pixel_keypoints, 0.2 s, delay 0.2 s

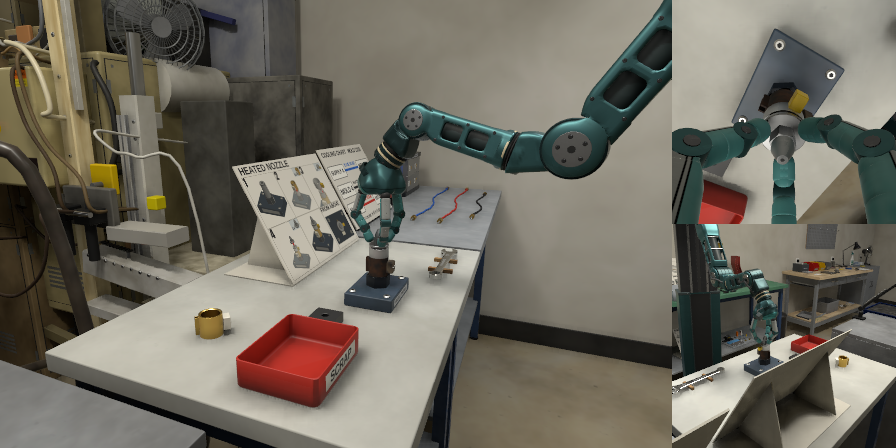R 90 26 890, -1 97 24, 91 11 -41, 27, tips 0 -21 152, 19 11 153, -19 11 153. Base. Camera 369, 0 -97 -24

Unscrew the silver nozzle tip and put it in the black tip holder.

R544432500534516498551519502t500503500i495497500m504498500 B500500500
